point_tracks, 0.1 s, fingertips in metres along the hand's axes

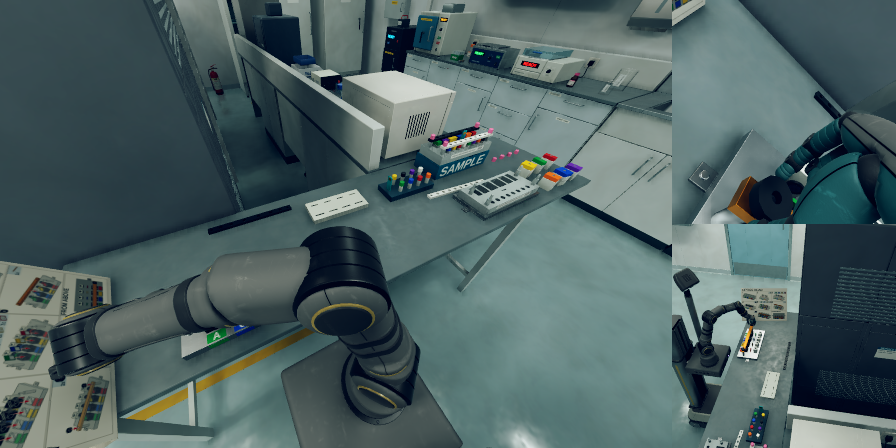R -347 202 473, -1 70 72, -36 -67 65, 22, tips 12 15 104, 12 64 105, 5 37 54. Base. Camera 585, 0 -70 -72
0: (135.1, 291.2, 0.387)
1: (169.7, 328.2, 0.459)
2: (171.9, 309.2, 0.487)
3 thumb: (0.012, 0.015, 0.104)
4 index: (0.012, 0.064, 0.105)
5 middle: (0.005, 0.037, 0.054)
base: (0.000, 0.000, 0.000)

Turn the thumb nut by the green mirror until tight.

0: (135.3, 291.9, 0.386)
1: (176.6, 325.4, 0.463)
2: (166.0, 312.4, 0.481)
3 thumb: (0.012, 0.014, 0.104)
4 index: (0.012, 0.066, 0.105)
5 middle: (0.005, 0.037, 0.059)
